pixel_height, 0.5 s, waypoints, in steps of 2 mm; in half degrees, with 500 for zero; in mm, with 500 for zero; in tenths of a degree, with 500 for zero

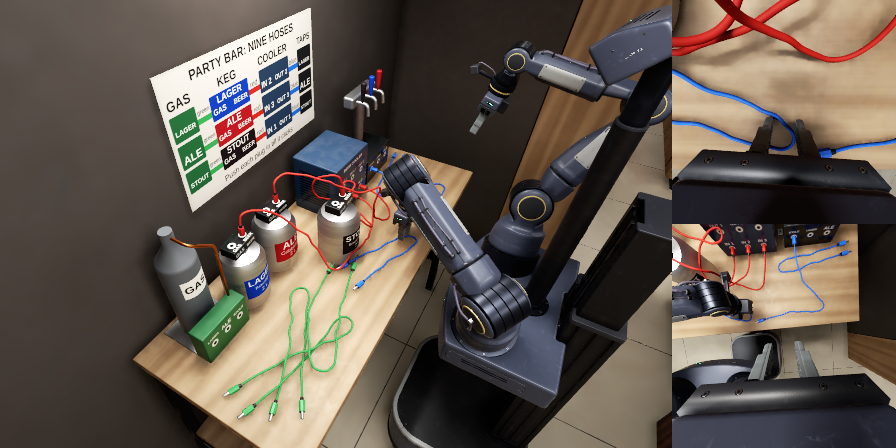R 427 598 1076, -23 97 13, 51 0 86, 31. L 242 959 986, 0 100 -1, 58 1 81, 31. Base. Camera 1759, 0 68 73, 100 -1 0

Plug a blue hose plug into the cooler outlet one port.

R474125581500489500500 L404227414500500500500 B500500500
